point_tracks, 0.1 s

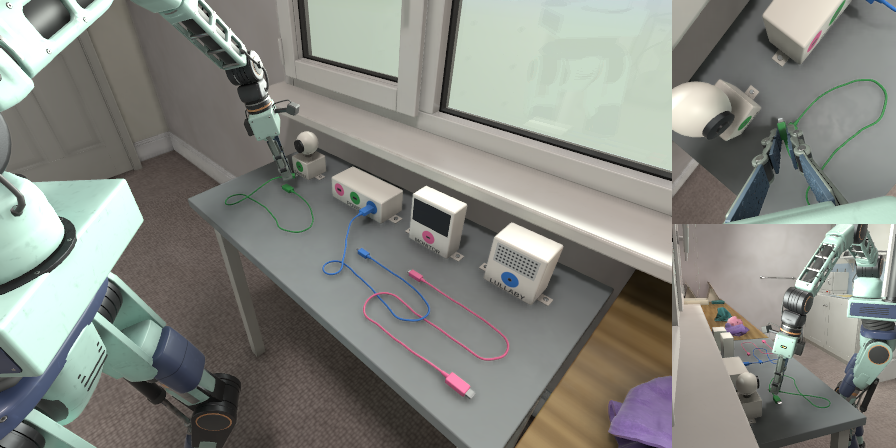R -137 -144 1046, 26 75 61, 10 60 -79, 12. Base. Camera 578, -5 -79 -61
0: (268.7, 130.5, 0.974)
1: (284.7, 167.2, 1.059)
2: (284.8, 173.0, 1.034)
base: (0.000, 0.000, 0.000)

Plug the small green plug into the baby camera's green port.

0: (267.0, 129.5, 0.981)
1: (282.1, 166.5, 1.065)
2: (283.3, 170.0, 1.049)
